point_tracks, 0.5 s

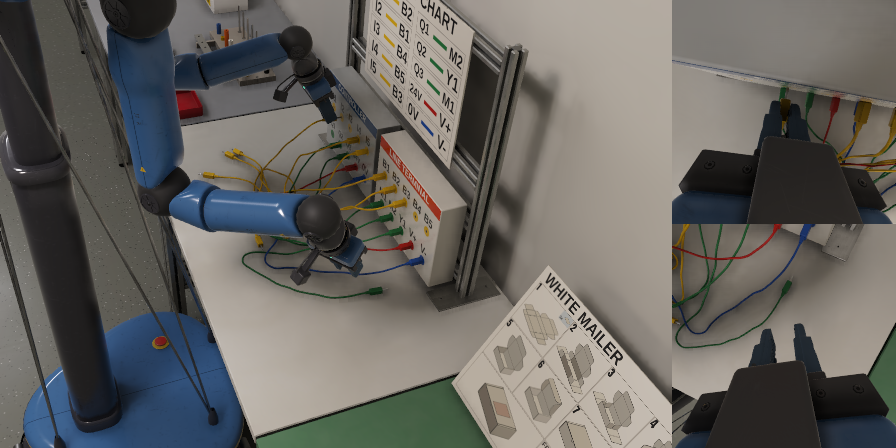R 24 78 1495, 23 40 89, 83 39 -39, 26. L -17 -264 1894, 32 61 72, 38 61 -69, 11. Base. Camera 1182, 5 -76 -65
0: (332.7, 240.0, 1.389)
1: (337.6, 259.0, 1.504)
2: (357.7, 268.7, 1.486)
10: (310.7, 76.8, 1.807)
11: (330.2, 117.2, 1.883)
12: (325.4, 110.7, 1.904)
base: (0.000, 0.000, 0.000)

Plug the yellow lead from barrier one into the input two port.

0: (332.5, 240.0, 1.388)
1: (337.4, 259.0, 1.504)
2: (357.6, 268.7, 1.486)
10: (315.5, 76.2, 1.810)
11: (334.2, 115.2, 1.890)
12: (331.1, 110.9, 1.904)
